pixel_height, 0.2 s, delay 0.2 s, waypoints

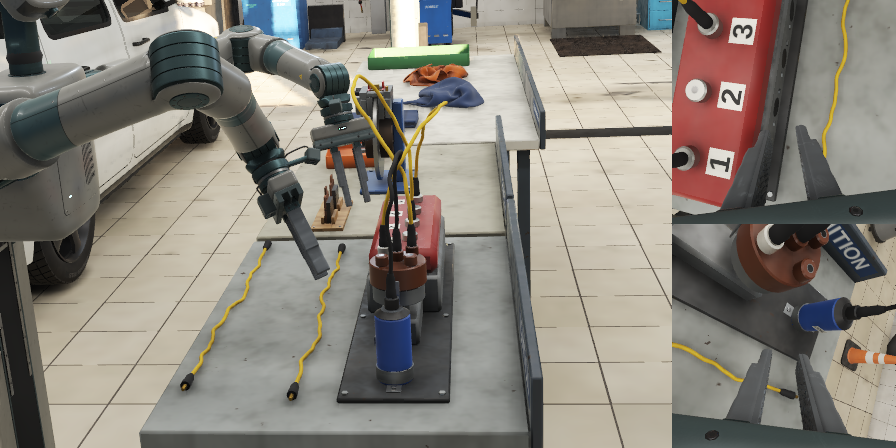R -65 602 1664, 40 79 -47, 13 -55 -82, 28. L 8 608 2102, 17 94 -29, -98 12 -18, 28. Base. Camera 766, -2 30 95, 100 6 0

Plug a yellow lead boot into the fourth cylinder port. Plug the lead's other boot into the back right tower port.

R296296134490458545500 L343203138538511507500 B499500500
